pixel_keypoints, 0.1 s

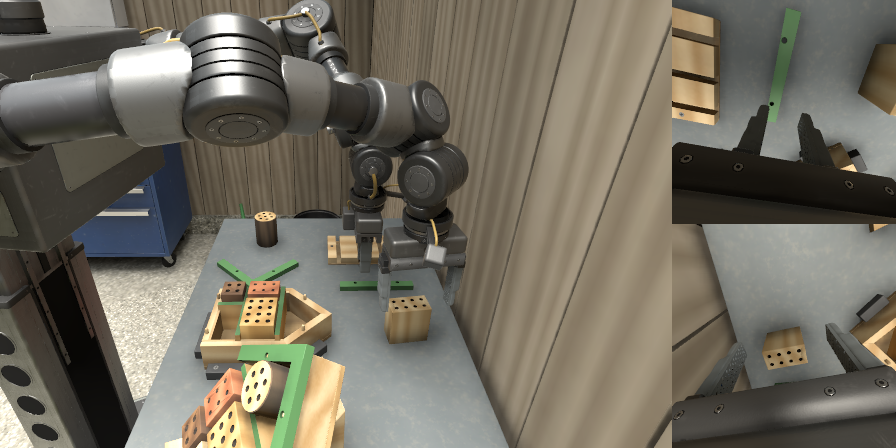R 126 117 643, -1 88 48, -99 7 -14, 95. L 56 72 827, -2 87 48, 3 48 -87, 36. Base. Camera 1392, 1 -88 -48

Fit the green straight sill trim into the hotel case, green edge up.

R588511500 L545487531543575530540552528 B500500500
